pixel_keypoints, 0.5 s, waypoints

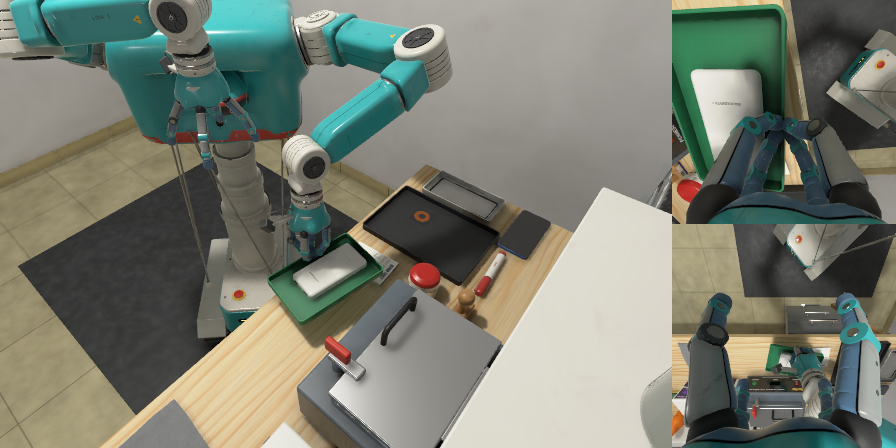R -217 -152 730, 0 70 72, 100 -5 6, 126, tips 0 -73 123, 72 0 123, 0 72 123, -72 0 123. L -55 59 847, -1 81 59, -99 -10 12, 0, tips 0 6 122, 8 0 122, 0 -8 122, -8 0 123. Camera 715, 0 -70 -71

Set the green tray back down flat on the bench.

R362273500 L433522450434595451440596451t497478484i470500476m494535467r533500470
